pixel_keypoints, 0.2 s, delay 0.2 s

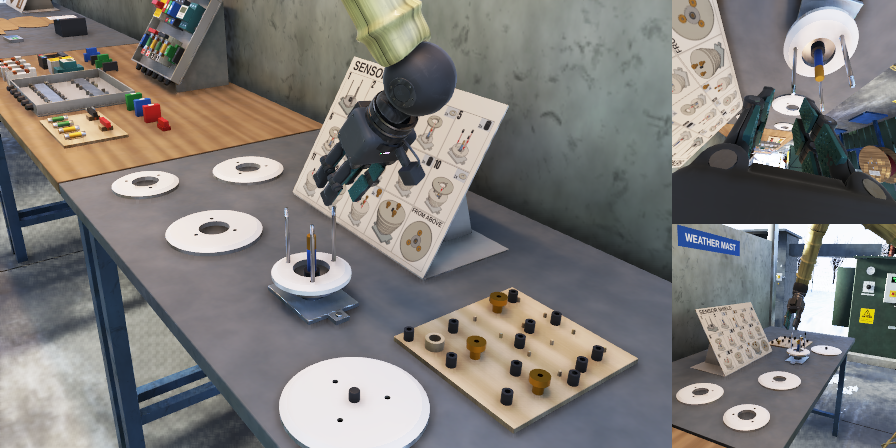R 7 -60 991, -40 49 78, -84 13 -52, 36. Camera 555, 0 -90 -43

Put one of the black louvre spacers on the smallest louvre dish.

R597376487576462477550468484
